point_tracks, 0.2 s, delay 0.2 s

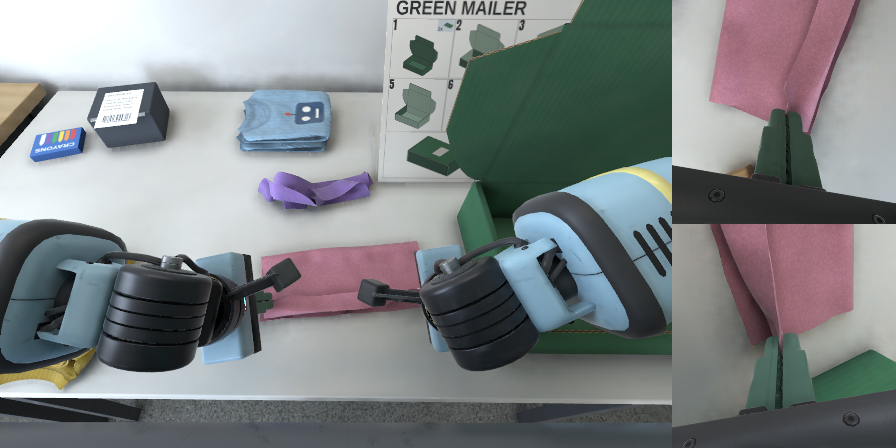R 135 93 477, 10 10 99, -15 -98 12, 2. L -102 109 464, 19 18 97, 17 96 -21, 1. Base. Head 0 54. Camera 1257, 0 -58 -81
0: (448.7, 297.2, 0.358)
1: (429.8, 294.9, 0.476)
2: (427.0, 279.7, 0.478)
10: (216.5, 306.0, 0.348)
11: (263.0, 308.2, 0.461)
12: (261.1, 293.2, 0.466)
base: (0.000, 0.000, 0.000)
head: (0.001, 0.950)

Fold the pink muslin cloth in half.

0: (452.1, 288.2, 0.343)
1: (432.8, 286.8, 0.460)
2: (430.0, 272.2, 0.463)
10: (208.9, 294.7, 0.333)
11: (259.7, 299.6, 0.447)
12: (258.0, 284.7, 0.451)
